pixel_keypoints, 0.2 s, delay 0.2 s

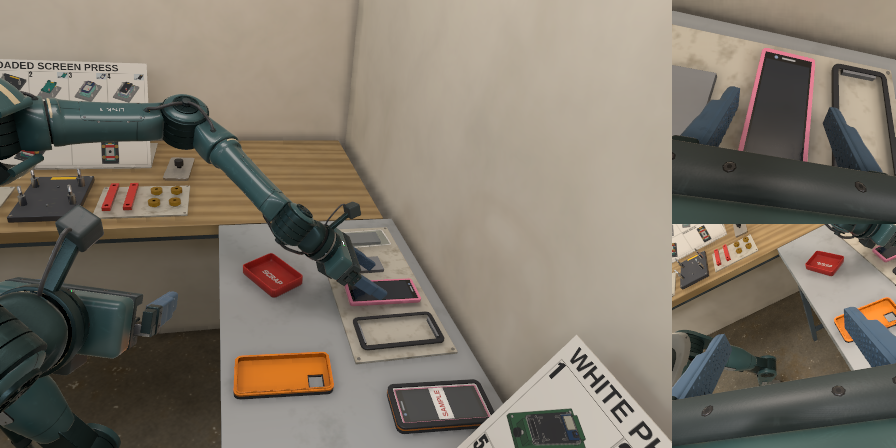R -237 75 508, -5 -4 100, 99 15 6, 110. L 74 107 952, 72 51 47, 17 52 -84, 82. Camera 625, 8 -86 -51

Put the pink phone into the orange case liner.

R216646500 L501547513552614513539566511
